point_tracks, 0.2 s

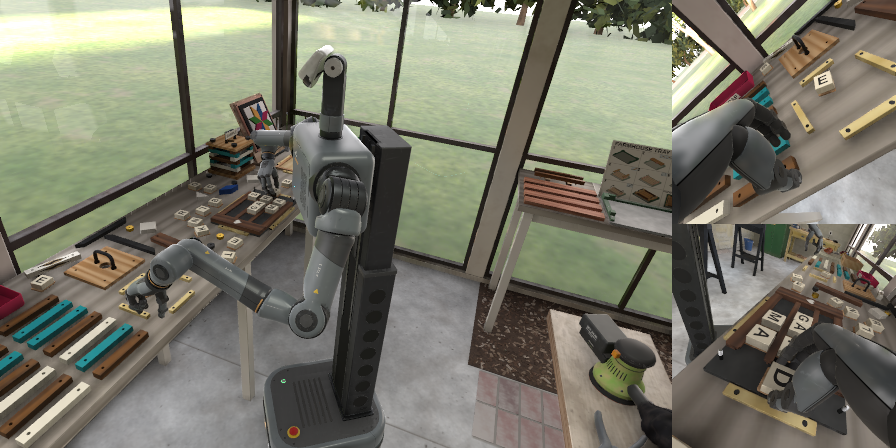R -280 -155 1901, 25 89 37, -36 44 -82, 35, tips 17 20 124, 26 71 125, 6 71 125, -14 43 56. L -495 230 1132, -7 86 50, 93 24 -27, 45, tips 17 -16 124, 26 -77 125, 6 -77 125, -13 -40 67. Base. Camera 1744, 8 -86 -51
0: (264.6, 163.6, 1.856)
1: (275.8, 186.5, 1.924)
2: (270.0, 191.1, 1.879)
3: (0.017, 0.020, 0.124)
4: (0.026, 0.071, 0.125)
5: (0.006, 0.071, 0.125)
6: (-0.014, 0.043, 0.056)
10: (143.7, 272.8, 1.071)
11: (160.5, 312.1, 1.123)
12: (140.9, 305.1, 1.140)
13: (0.017, -0.016, 0.124)
14: (0.026, -0.077, 0.125)
15: (0.006, -0.077, 0.125)
16: (-0.013, -0.040, 0.067)
base: (0.000, 0.000, 0.000)

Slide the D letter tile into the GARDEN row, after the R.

0: (264.4, 165.5, 1.858)
1: (274.8, 188.9, 1.920)
2: (270.6, 192.3, 1.887)
3: (0.019, 0.040, 0.119)
4: (0.025, 0.061, 0.123)
5: (0.006, 0.061, 0.122)
6: (-0.013, 0.043, 0.056)
10: (143.6, 272.9, 1.071)
11: (160.5, 312.1, 1.123)
12: (140.8, 305.2, 1.140)
